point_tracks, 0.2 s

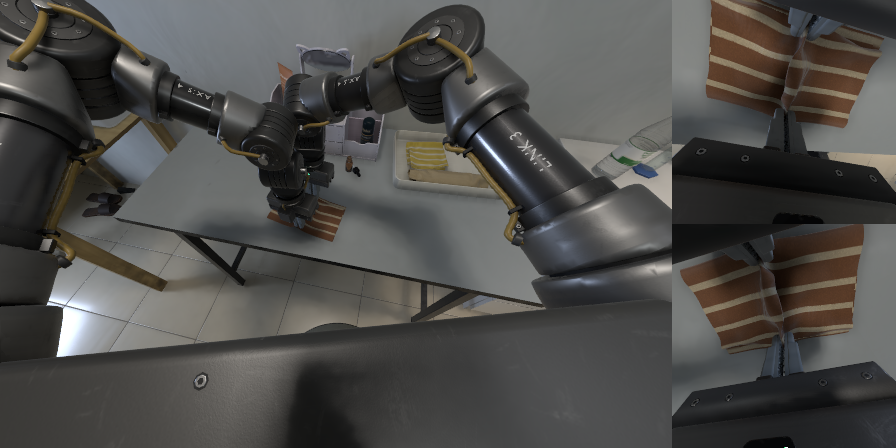R -66 -86 668, -2 57 82, -93 -30 19, 4. L -100 -4 618, 2 49 87, 93 30 -19, 3. Base. Head -5 58. Camera 554, 0 -53 -85
0: (310.1, 162.4, 0.570)
1: (316.7, 195.4, 0.666)
2: (309.3, 193.1, 0.671)
10: (290.2, 195.6, 0.513)
11: (302.5, 222.8, 0.616)
12: (294.8, 220.2, 0.620)
base: (0.000, 0.000, 0.000)
head: (-0.089, 1.011)

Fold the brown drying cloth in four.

0: (309.7, 158.4, 0.559)
1: (316.3, 192.5, 0.655)
2: (308.9, 190.3, 0.660)
10: (289.7, 191.9, 0.502)
11: (301.7, 220.0, 0.605)
12: (295.0, 217.8, 0.609)
head: (-0.090, 1.010)
